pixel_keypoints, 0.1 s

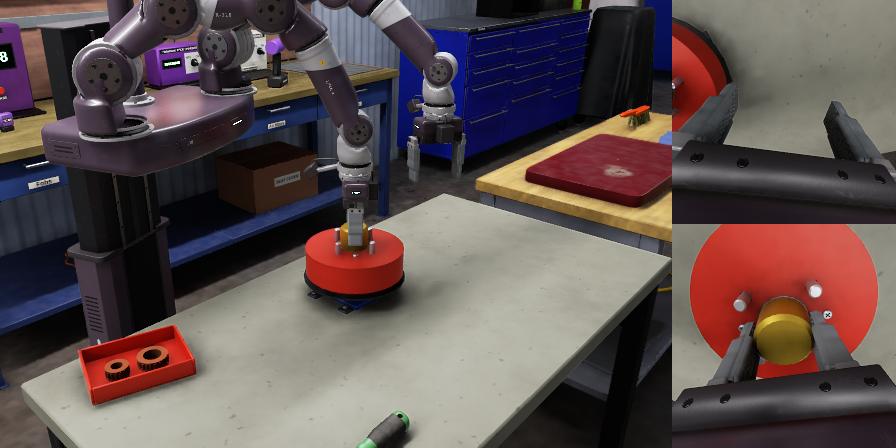R 38 19 1304, 0 92 40, -2 -40 92, 55. L 219 -114 1392, 1 92 39, 95 -13 29, 94. Base. Camera 668, -1 -92 -40

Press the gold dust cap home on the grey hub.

R518429500518529486515495513 L600342500 B500500500
